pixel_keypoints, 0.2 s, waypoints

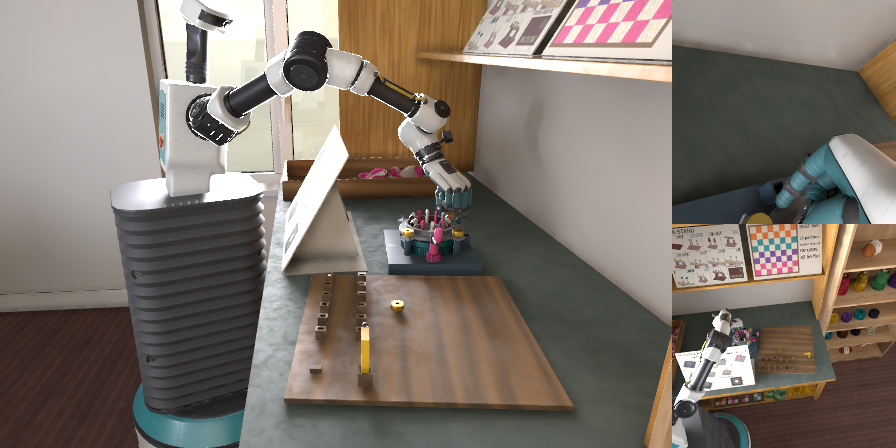R 277 -18 1164, 1 94 35, 68 24 -69, 20, tips 12 19 125, 15 64 125, 7 44 74, -10 40 66, -22 39 59. Base. Camera 477, -2 -94 -34

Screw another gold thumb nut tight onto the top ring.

R621412509612483507624487511t503504500i500504500m500500500r500500500l500500500 B500500500
